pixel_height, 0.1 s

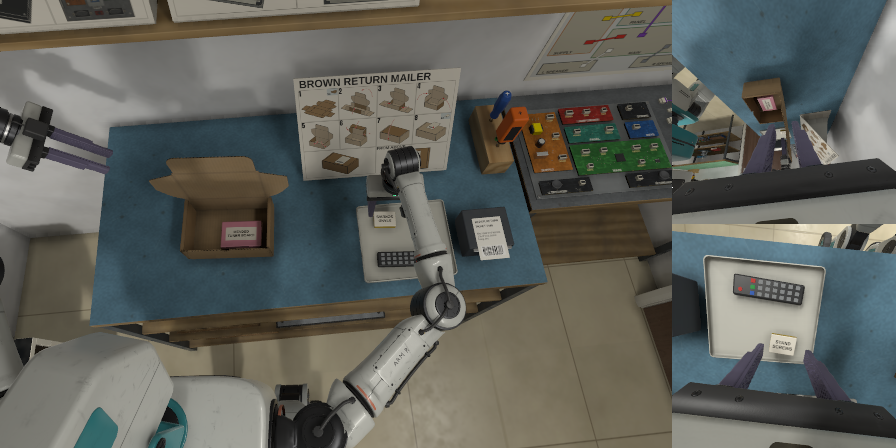R 143 1054 437, 0 100 0, -100 0 -4, 74. L -513 864 477, 71 71 0, -2 3 100, 30. Base. Camera 1141, 1 94 35, 100 -1 0

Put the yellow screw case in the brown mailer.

R387211074501501499500 L103160276 B500500500
